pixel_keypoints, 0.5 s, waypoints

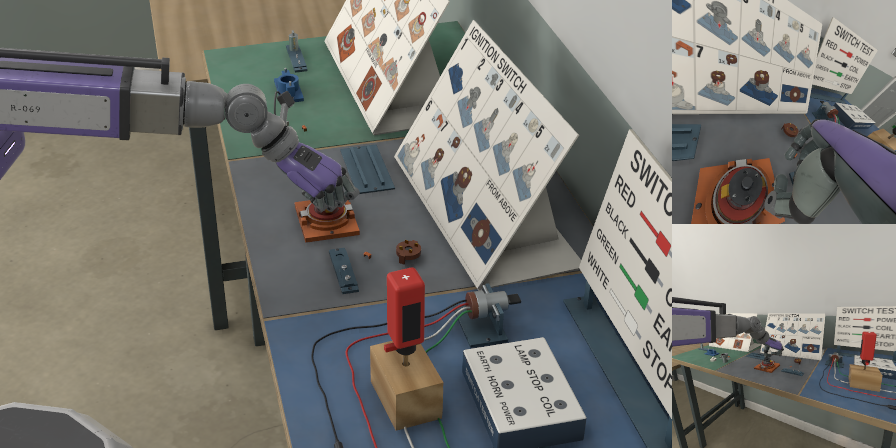R -9 -36 1908, 15 66 73, 88 25 -41, 8, tips 18 28 103, 18 67 104, 6 36 86, -9 31 77, -18 32 69. Base. Camera 1153, -3 -81 -58

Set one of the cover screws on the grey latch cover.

R504421484495515469508520470t500504500i501494499m500500500r500500499l500500500 B499500500
